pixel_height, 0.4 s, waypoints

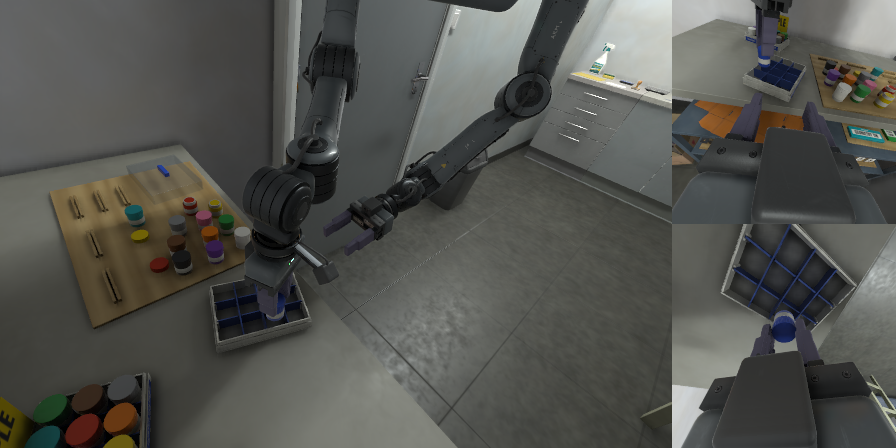R -41 445 326, 0 100 0, 39 0 92, 33. L 70 448 497, -74 21 -64, -65 0 76, 60. Base. Camera 527, 9 63 77, 99 -14 0

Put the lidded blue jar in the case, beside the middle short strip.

R274305058500500500467 L338238078 B500500500
